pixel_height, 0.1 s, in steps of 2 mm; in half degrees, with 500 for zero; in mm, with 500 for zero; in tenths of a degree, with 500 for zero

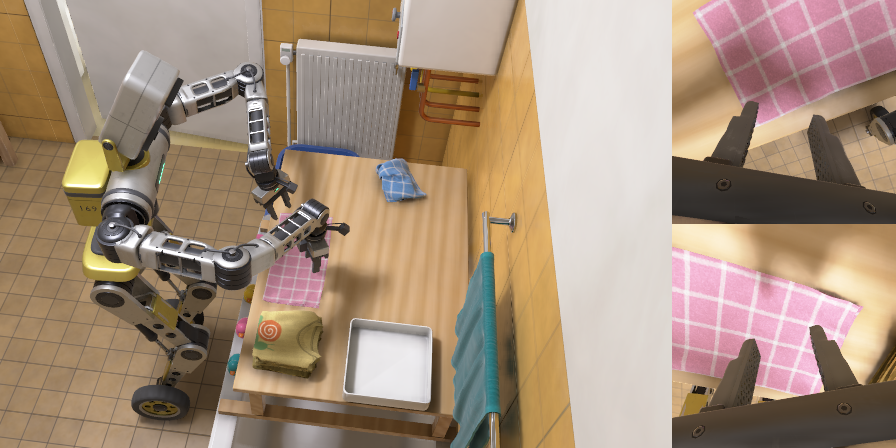R -4 1573 1119, -2 100 -3, 38 -2 -92, 46. L -103 1569 1303, 24 97 -1, -67 16 -72, 46. Base. Camera 2484, 3 78 62, 100 -4 0

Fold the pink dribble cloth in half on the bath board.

R315258454503515504500 L280213456496486502500 B500500500
